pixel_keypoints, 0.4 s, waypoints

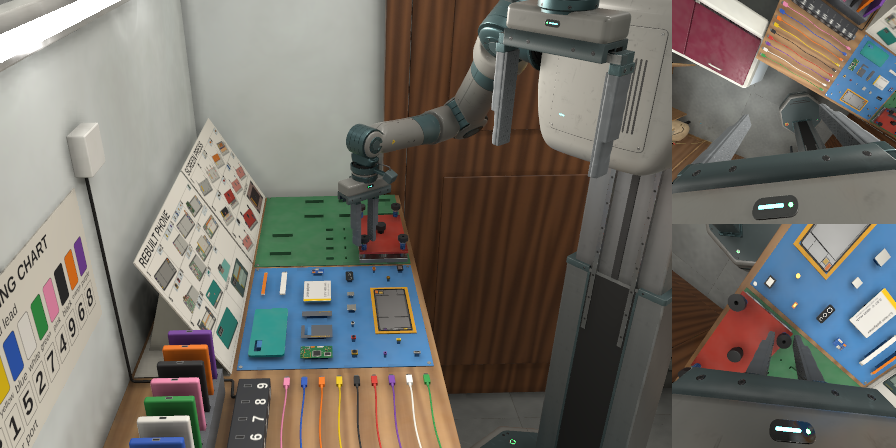R 71 35 1622, 1 89 46, -83 27 -49, 35. L 257 -91 781, 2 89 46, -62 -35 70, 128. Base. Camera 843, -2 -89 -46

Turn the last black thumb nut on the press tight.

R527455500527512506527526493 L723238501661363500763412501 B500500500
